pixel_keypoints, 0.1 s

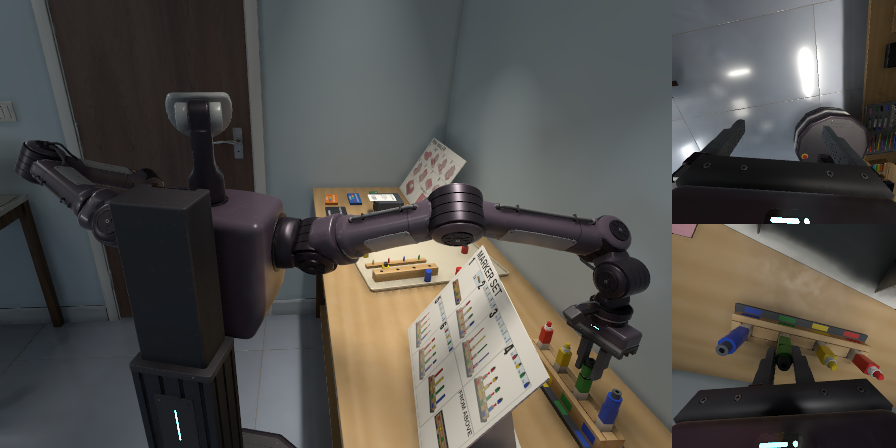R 502 286 824, -2 91 41, -38 -38 84, 23. L -587 127 1389, -2 91 41, 98 9 -15, 110. Base. Camera 706, 2 -91 -41

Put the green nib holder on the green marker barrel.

R767640499755723503747704497 L319507500 B500500500
